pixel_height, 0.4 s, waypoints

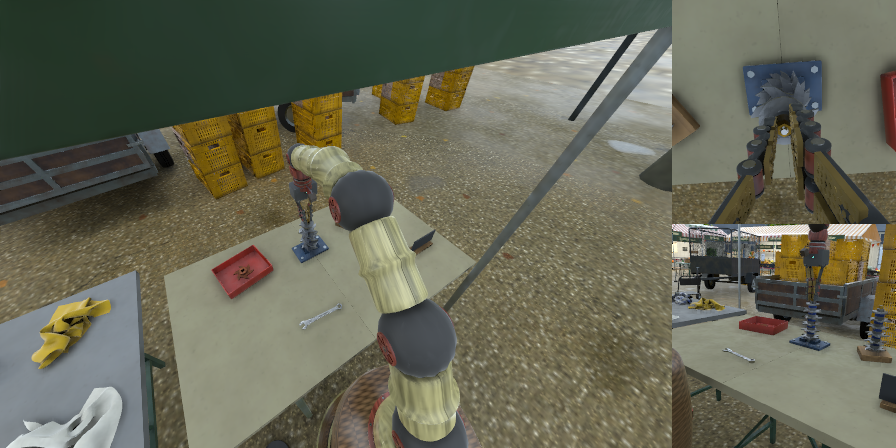R -117 648 671, -1 100 0, -85 0 -52, 12. Base. Camera 859, 0 71 70, 100 0 0

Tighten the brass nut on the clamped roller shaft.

R306217210499598501488 B500500500
